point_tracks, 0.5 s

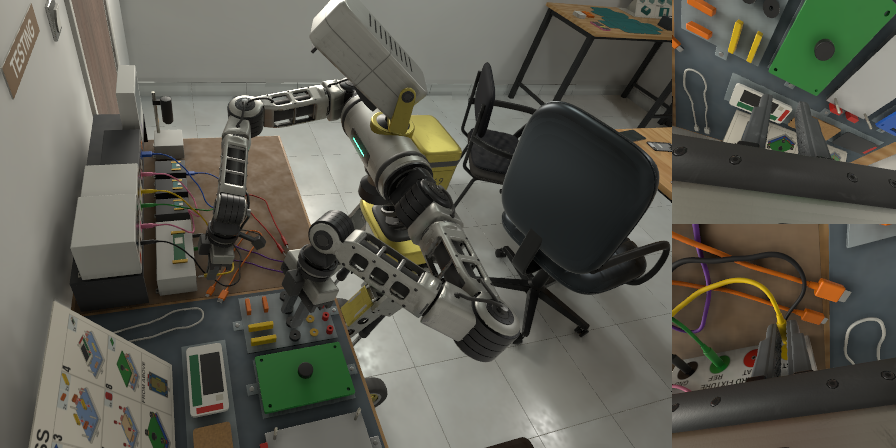R -301 117 1080, -36 71 60, 28 70 -66, 8. L -84 172 854, -37 76 54, 53 65 -55, 26. Base. Camera 902, 15 -71 -69
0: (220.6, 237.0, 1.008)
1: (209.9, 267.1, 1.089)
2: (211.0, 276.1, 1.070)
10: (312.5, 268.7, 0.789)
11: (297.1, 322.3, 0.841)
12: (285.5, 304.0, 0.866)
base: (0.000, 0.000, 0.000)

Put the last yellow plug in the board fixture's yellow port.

0: (214.9, 237.5, 1.004)
1: (204.7, 268.9, 1.083)
2: (205.4, 275.4, 1.069)
10: (312.4, 268.7, 0.789)
11: (297.1, 322.3, 0.841)
12: (285.4, 304.0, 0.866)
